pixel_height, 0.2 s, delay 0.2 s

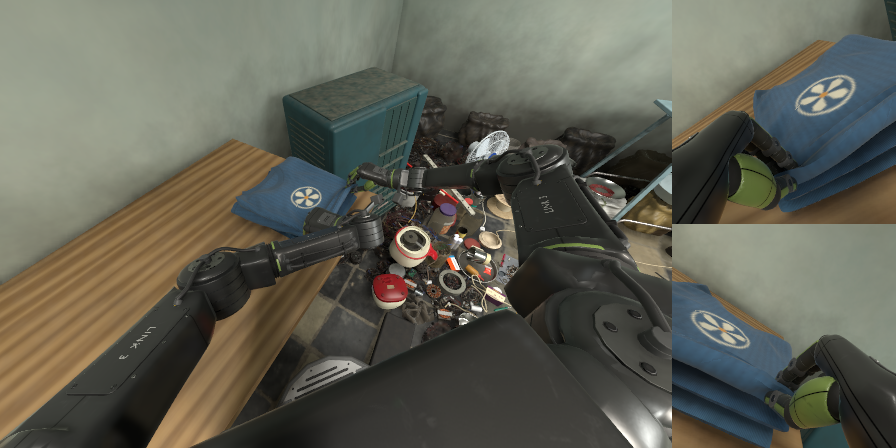R 53 530 577, -56 80 21, -69 -59 41, 0, tips 24 41 124, 22 58 128, 7 53 127, -12 48 122, -28 50 109. L -50 531 397, -20 94 27, 81 31 -50, 3, tips 12 -35 125, 21 -52 126, 2 -54 127, -13 -50 123, -28 -50 109. Base. Head -20 52. Camera 595, 0 79 62, 100 0 0

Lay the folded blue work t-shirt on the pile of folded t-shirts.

R351186069500500500536t490479500i500513498m496519498r500521500l500521500 L319228067500500500533t504514500i499478499m503481498r501479499l500478500 B500500500 E501500
